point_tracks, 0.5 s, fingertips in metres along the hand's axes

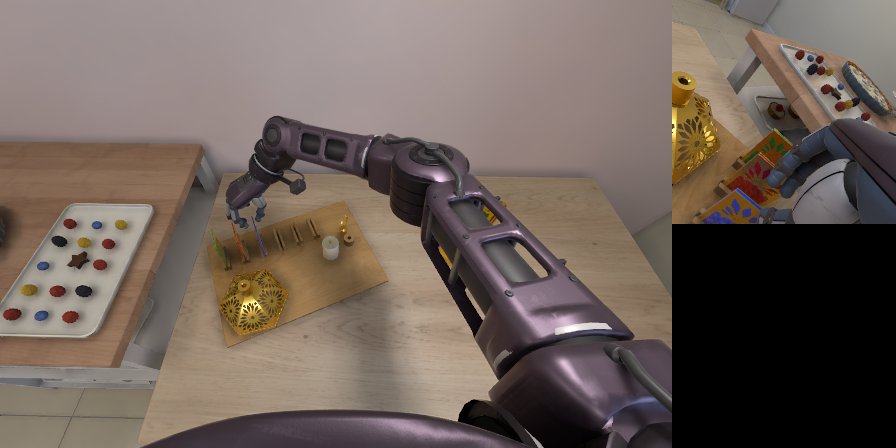R -180 -9 610, -5 59 81, -91 30 -28, 15, tips 13 25 105, 20 53 105, 5 54 106, -8 34 55, -18 33 50. Base. Head 0 56. Camera 630, 0 -56 -83
0: (237.5, 178.3, 0.513)
1: (258.3, 216.3, 0.615)
2: (241.6, 221.2, 0.605)
3 thumb: (0.013, 0.025, 0.105)
4 index: (0.020, 0.053, 0.105)
5 middle: (0.005, 0.054, 0.106)
6 ring: (-0.008, 0.034, 0.055)
7 little: (-0.018, 0.033, 0.050)
base: (0.000, 0.000, 0.000)
head: (-0.001, 0.976)

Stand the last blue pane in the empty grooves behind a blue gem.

0: (242.7, 188.3, 0.536)
1: (259.8, 223.9, 0.636)
2: (248.1, 227.3, 0.630)
3 thumb: (0.013, 0.030, 0.105)
4 index: (0.020, 0.048, 0.105)
5 middle: (0.005, 0.048, 0.106)
7 little: (-0.018, 0.034, 0.049)
